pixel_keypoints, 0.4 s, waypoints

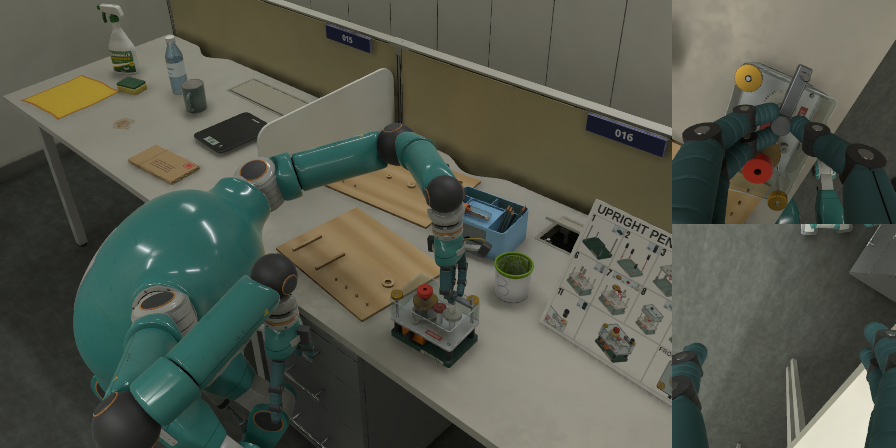R -78 269 1284, 7 80 59, 28 -59 76, 126, tips 0 -75 146, 12 74 147, -12 74 147. L 239 141 1529, 15 84 52, -40 53 -75, 7, tips 0 13 145, 12 -12 146, -12 -11 146. Base. Camera 1196, -7 -80 -59

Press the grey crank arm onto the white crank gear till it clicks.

R446657500 L611531502613607503616599500t500491496i500507497m500508497
